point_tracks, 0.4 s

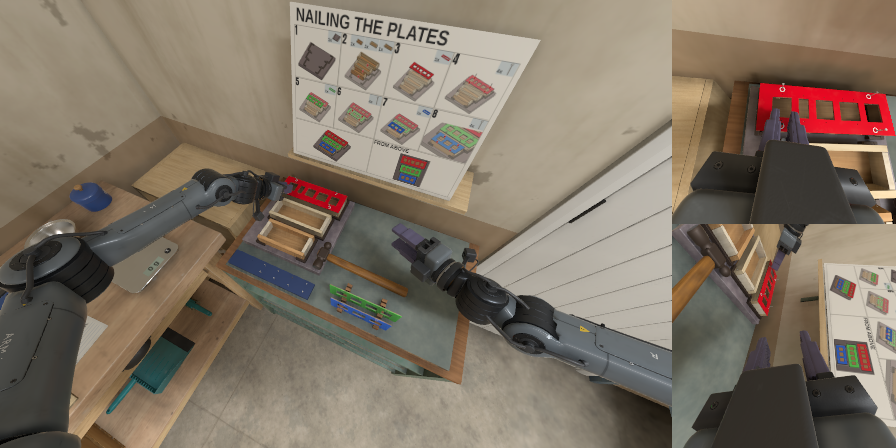R 155 32 566, -56 -53 64, -16 -69 -71, 45. L -173 -128 804, 37 -16 92, 86 43 -27, 14. Base. Head 8 58. Camera 728, 0 -53 -85
0: (439.8, 268.0, 0.489)
1: (397.6, 244.3, 0.589)
2: (398.6, 227.3, 0.543)
10: (262.9, 187.1, 0.694)
11: (289.4, 188.2, 0.800)
12: (281.5, 184.5, 0.809)
base: (0.000, 0.000, 0.000)
head: (0.139, 1.011)

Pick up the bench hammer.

0: (439.6, 268.0, 0.490)
1: (397.5, 244.3, 0.589)
2: (398.5, 227.2, 0.543)
10: (263.6, 182.4, 0.661)
11: (294.5, 191.3, 0.763)
12: (280.8, 181.4, 0.781)
